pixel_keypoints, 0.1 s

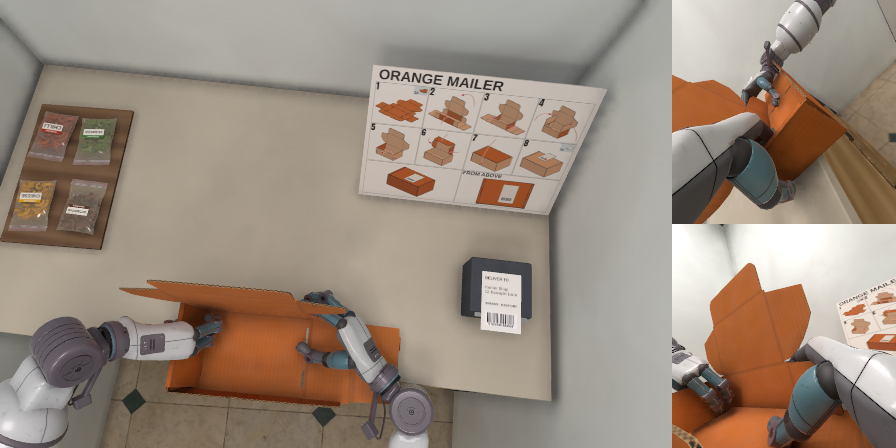R -63 206 961, -87 -12 48, 1 -97 -23, 65, tips 23 17 151, 30 102 154, 6 103 154. L -293 203 969, 4 -9 99, -100 -4 4, 40, tips 21 -35 153, 30 -94 155, 6 -96 154. Base. Camera 1895, 0 -31 -95

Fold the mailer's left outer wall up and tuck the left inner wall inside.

R520676509468689512466619507t487485498i500500500m500500500 L330685501340649500366650500t500499500i500502500m499500500 B500500500
